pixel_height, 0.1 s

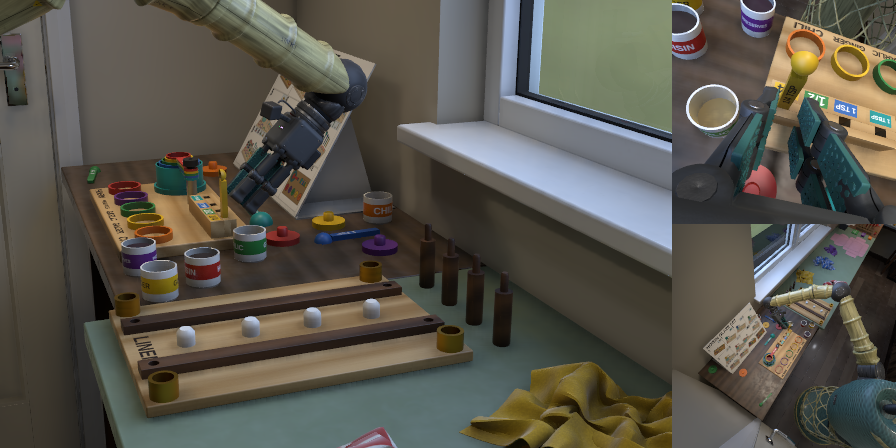R -146 413 1468, -66 71 -25, -36 0 93, 21. Base. Camera 497, 0 30 95, 100 0 0

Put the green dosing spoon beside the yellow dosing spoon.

R246181096501494496500 B500500500
